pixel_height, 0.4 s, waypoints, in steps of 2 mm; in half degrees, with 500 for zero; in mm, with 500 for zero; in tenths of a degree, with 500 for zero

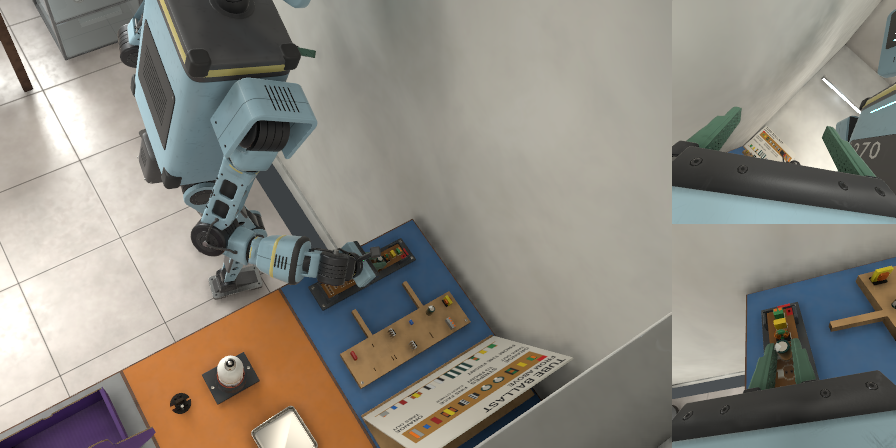R 319 1615 723, 67 63 41, 53 0 -85, 21. L 74 1434 1256, 70 -49 -52, -71 -54 -45, 110. Base. Camera 2464, 11 88 45, 99 -13 0

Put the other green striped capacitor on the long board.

R377259427500500500507 L296051515 B500500500
